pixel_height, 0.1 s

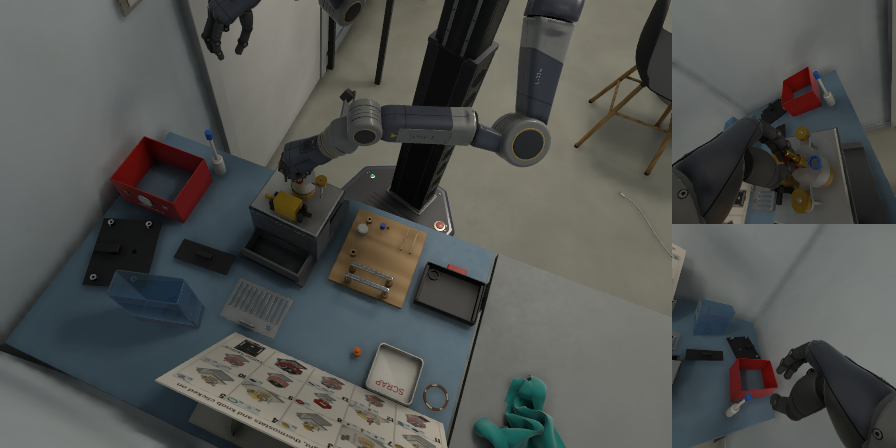R -206 658 779, -22 97 -14, -81 -26 -52, 29, tips 15 24 124, 24 69 126, 7 69 125, -10 40 66, -21 39 60. L -54 830 585, -9 100 1, 100 9 -3, 4, tips 15 -37 124, 24 -55 125, 6 -57 125, -10 -43 56, -22 -42 51. Base. Camera 1068, 3 88 48, 100 -4 0

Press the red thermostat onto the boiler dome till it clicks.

R228049411500500500499t500500500i500501499m500500500r500500500l500500500 L298173236500500500496t502484494i498508497m500510495r500500500l501501501 B500500500
